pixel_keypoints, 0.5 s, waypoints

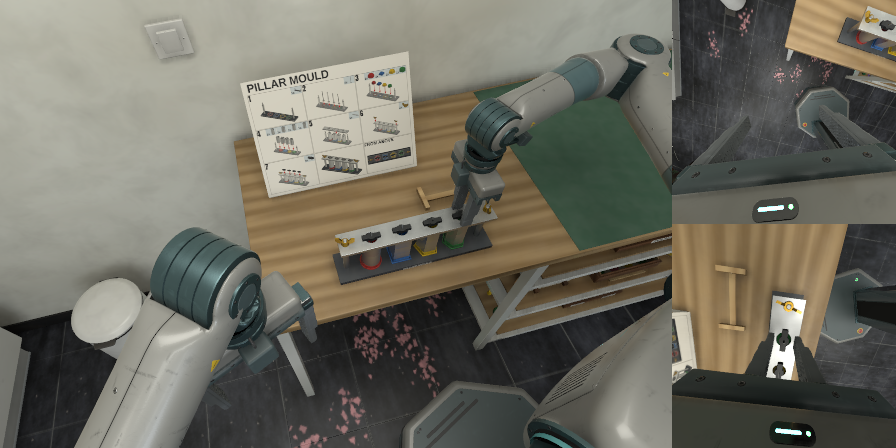R 279 -26 924, 5 55 83, 23 80 -55, 36. L -93 189 562, 5 55 83, 79 -53 31, 128. Base. Camera 897, -5 -55 -83

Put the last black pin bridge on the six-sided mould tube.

R652404397626432429650499386 L411662499474657500383761499 B500500500
